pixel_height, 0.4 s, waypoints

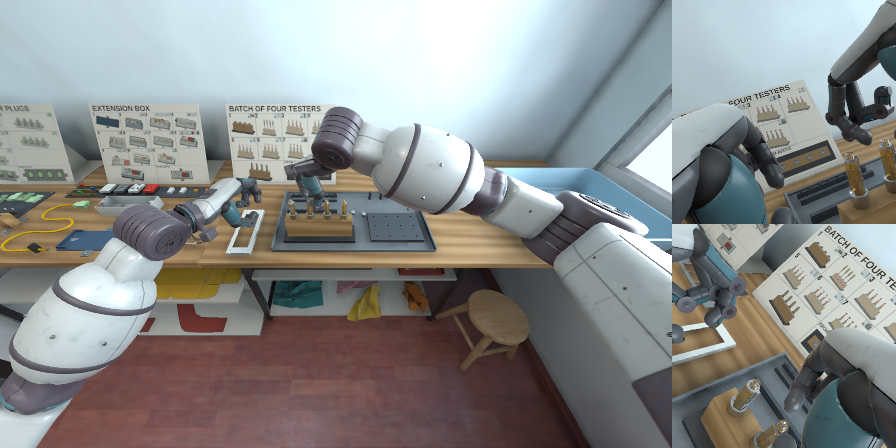R -73 401 492, -1 100 1, -49 -1 87, 13, tips 24 34 133, 26 80 135, 9 54 85. L -218 411 472, 40 80 45, -7 52 -85, 10, tips 24 -36 133, 26 -80 135, 9 -54 92. Base. Head 0 45. Camera 546, 0 71 71, 100 0 0

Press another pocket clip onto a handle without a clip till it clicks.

R323189168500520500499t500502500i500500499m500501508 L257208134t500500500m499500500 B500500500
